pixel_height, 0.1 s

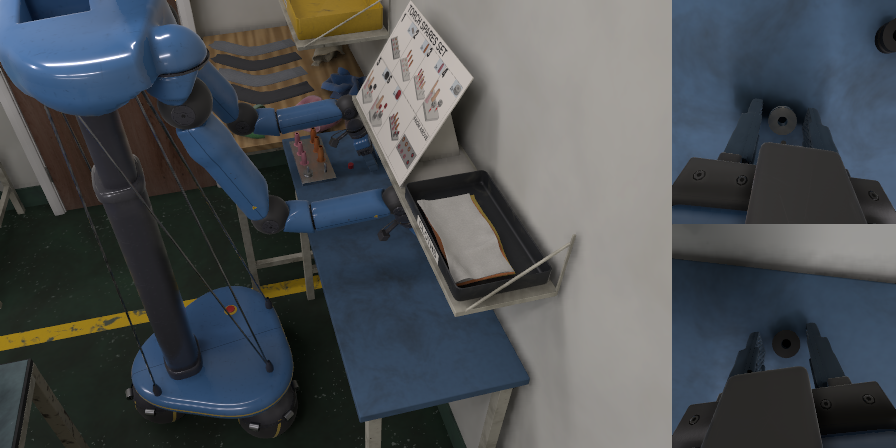R 211 1176 1212, 44 86 26, 51 0 -86, 47. L 74 1179 1576, 34 94 1, 1 0 -100, 46. Base. Camera 1196, -3 68 74, 100 4 0

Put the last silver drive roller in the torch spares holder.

R427237020500500500496 L372161017500500500496 B500500500
